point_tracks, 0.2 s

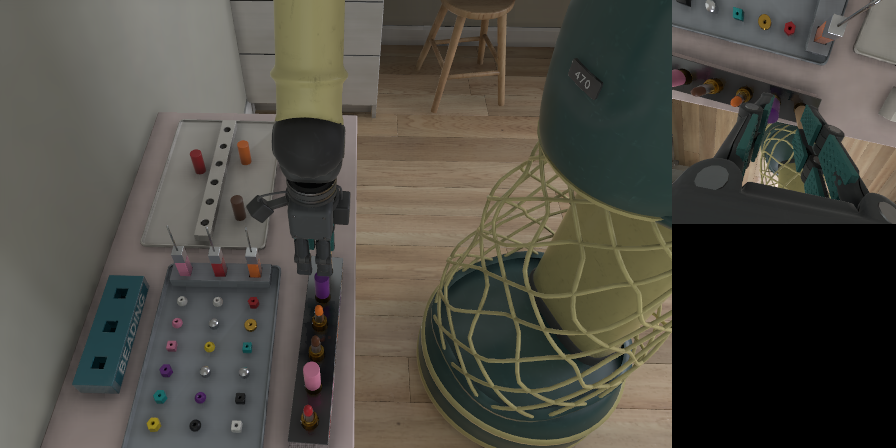R -30 44 800, 0 61 79, 8 -79 61, 34. Camera 796, 0 -61 -79
0: (311.9, 201.1, 0.704)
1: (313.1, 267.5, 0.783)
2: (316.8, 237.7, 0.816)

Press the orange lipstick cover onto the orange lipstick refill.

0: (296.2, 174.7, 0.728)
1: (299.0, 241.7, 0.807)
2: (303.2, 213.7, 0.840)
